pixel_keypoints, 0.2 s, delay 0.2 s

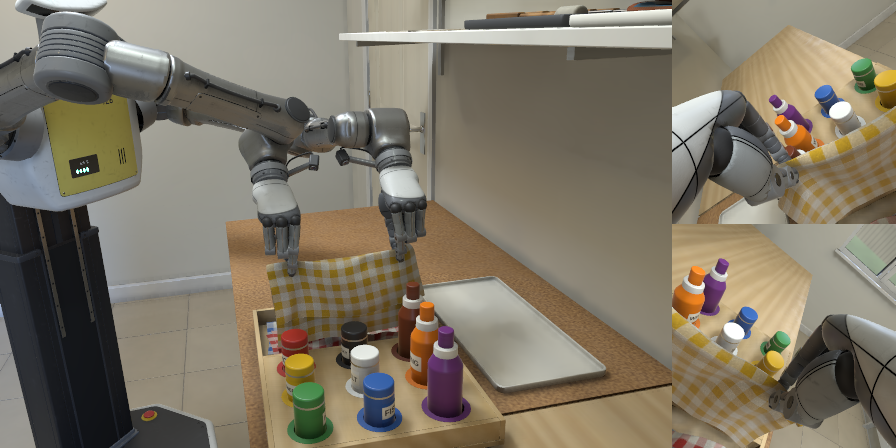R -77 71 969, 7 98 20, 19 18 -96, 0, tips 18 44 133, 18 59 135, 7 48 68, -11 46 60. L 108 49 990, 6 98 20, -19 -19 96, 0, tips 18 -45 133, 18 -59 134, 7 -49 68, -11 -47 60. Base. Camera 568, -4 -95 -32

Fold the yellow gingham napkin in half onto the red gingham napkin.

R448457501453560501453564501t503529486i505473486m500500500r500499500 L559438498560539498564543498t503473487i505526487m500501500r500501500 B500500500
